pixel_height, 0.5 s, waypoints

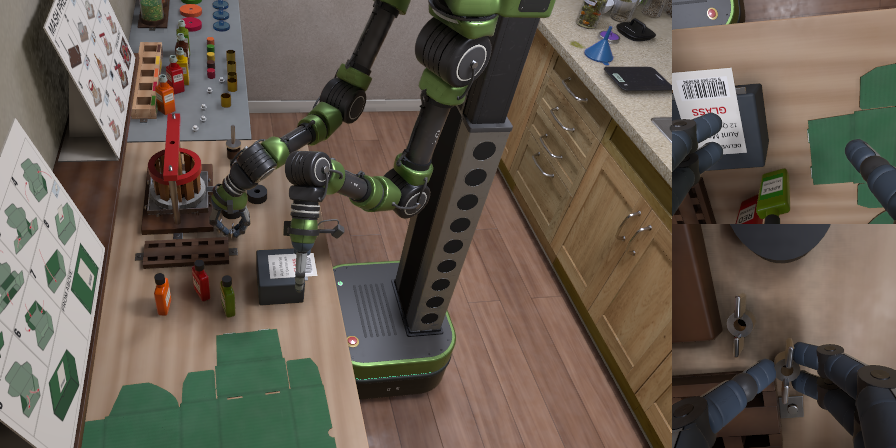R -180 1139 1130, 0 100 0, 99 0 17, 9, tips 0 -14 145, 12 13 147, -12 12 146. L 11 993 883, 0 100 0, -2 0 -100, 90, tips 0 54 146, 12 -53 147, -12 -52 146. Base. Camera 1170, 6 69 72, 100 -9 0

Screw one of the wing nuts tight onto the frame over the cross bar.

R199175202496482501491t500506498i500494498m500496499 L300266176500500500501t500500500i500500500m500499500 B500500500
